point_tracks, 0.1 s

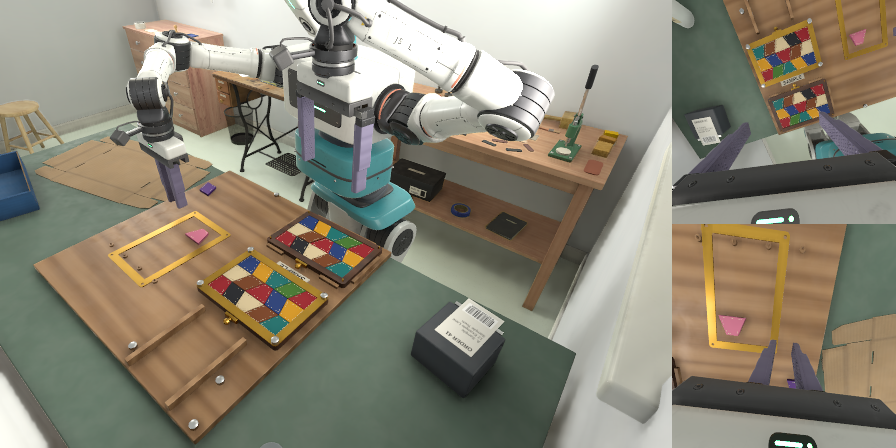R -387 -60 953, -2 79 62, -75 -42 52, 29. L -7 -99 688, -2 79 61, -64 -48 60, 128. Base. Camera 602, 2 -79 -61
0: (163.5, 153.9, 0.879)
1: (181.5, 202.1, 0.940)
2: (170.7, 194.3, 0.965)
10: (331.8, 99.4, 0.614)
11: (305.8, 151.2, 0.732)
12: (359.5, 184.4, 0.643)
base: (0.000, 0.000, 0.000)

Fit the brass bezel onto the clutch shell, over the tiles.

0: (165.8, 156.8, 0.868)
1: (183.8, 205.3, 0.930)
2: (172.2, 197.6, 0.954)
10: (332.4, 99.4, 0.614)
11: (306.1, 151.2, 0.732)
12: (360.1, 184.3, 0.643)
base: (0.000, 0.000, -0.026)
